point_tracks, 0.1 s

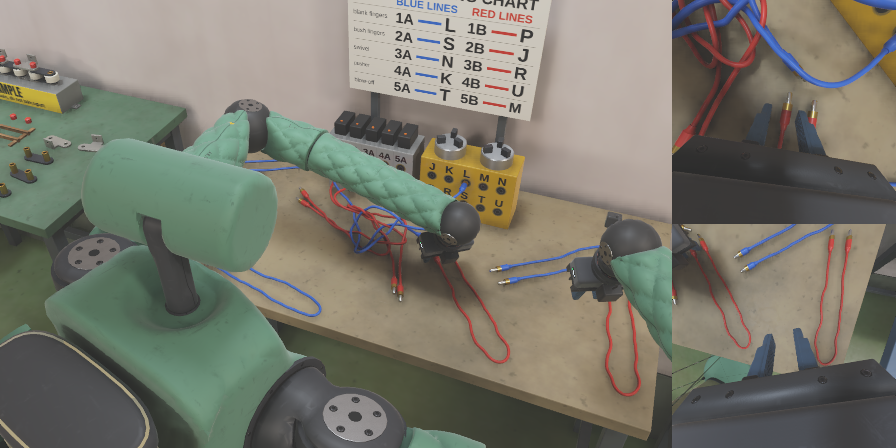R 458 125 1221, 2 42 91, 100 -4 0, 27. L 229 72 1541, -8 35 93, 97 -18 16, 34. Base. Camera 1076, -3 -76 -65
0: (609.1, 267.2, 1.113)
1: (573.0, 291.8, 1.221)
2: (598.5, 290.7, 1.221)
10: (446.9, 237.0, 1.429)
11: (445.5, 252.1, 1.545)
12: (423.2, 256.5, 1.537)
base: (0.000, 0.000, 0.000)

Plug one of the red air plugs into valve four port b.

0: (608.9, 267.1, 1.113)
1: (572.9, 291.7, 1.221)
2: (598.4, 290.6, 1.221)
10: (446.7, 237.9, 1.431)
11: (445.5, 253.0, 1.547)
12: (423.2, 257.4, 1.538)
